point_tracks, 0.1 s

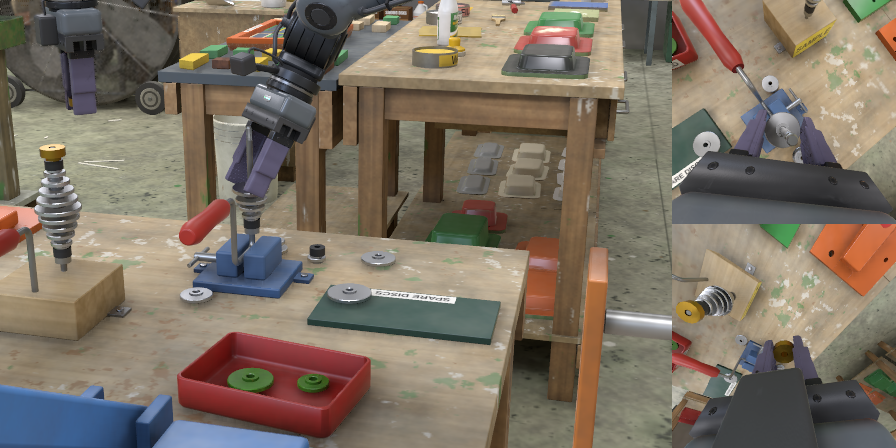R -333 -159 1310, 0 94 33, -47 -29 83, 27. L -116 -57 1314, -43 90 5, -50 -28 82, 48. Base. Camera 513, 0 -94 -33
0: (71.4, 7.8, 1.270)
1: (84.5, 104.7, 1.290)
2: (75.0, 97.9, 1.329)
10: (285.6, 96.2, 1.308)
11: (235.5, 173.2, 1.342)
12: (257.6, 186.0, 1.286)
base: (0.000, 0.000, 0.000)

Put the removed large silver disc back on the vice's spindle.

0: (71.4, 7.7, 1.270)
1: (81.6, 102.6, 1.301)
2: (77.6, 99.7, 1.318)
10: (285.3, 98.2, 1.310)
11: (233.3, 174.0, 1.348)
12: (260.0, 189.3, 1.282)
